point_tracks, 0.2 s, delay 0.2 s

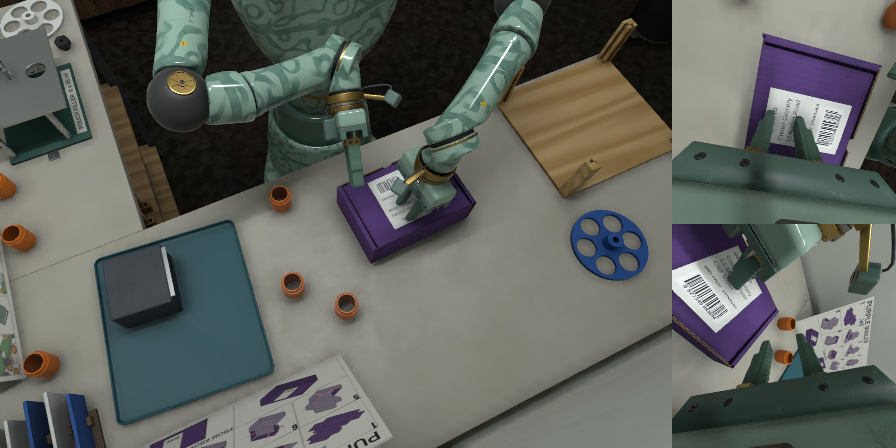R 37 -82 852, 14 97 17, 10 16 -98, 34. L 139 -33 908, -21 49 84, -45 -81 37, 28. Camera 907, 1 -40 -92
0: (346.0, 111.8, 0.831)
1: (353.2, 177.3, 0.878)
2: (357.4, 179.2, 0.825)
10: (429.6, 170.0, 0.806)
11: (400.1, 196.6, 0.916)
12: (412.5, 216.2, 0.899)

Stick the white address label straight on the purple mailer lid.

0: (333.5, 158.1, 0.758)
1: (323.0, 226.0, 0.809)
2: (317.8, 232.3, 0.750)
10: (421.0, 151.1, 0.807)
11: (392.5, 179.7, 0.918)
12: (404.7, 198.9, 0.900)
